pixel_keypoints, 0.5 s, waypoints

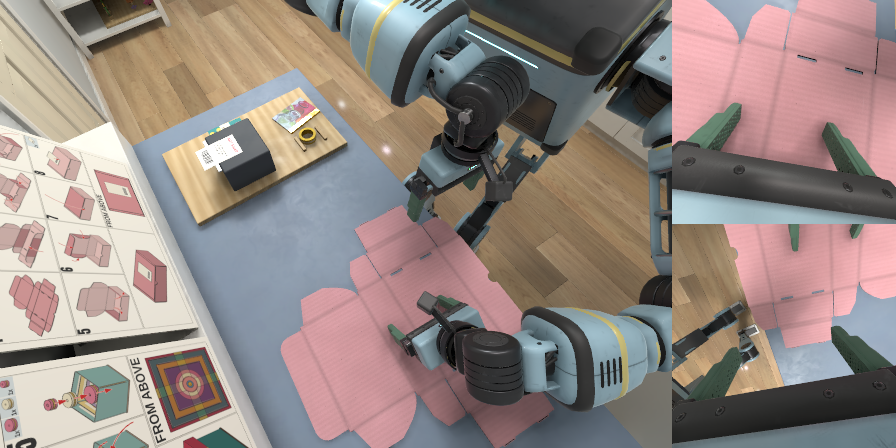R 179 -44 590, 2 49 87, -86 46 -24, 110. L 154 171 656, -22 -5 97, 88 -45 18, 100. Camera 687, -6 -47 -88

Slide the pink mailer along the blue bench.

R626387500 L591653531588596526533646526
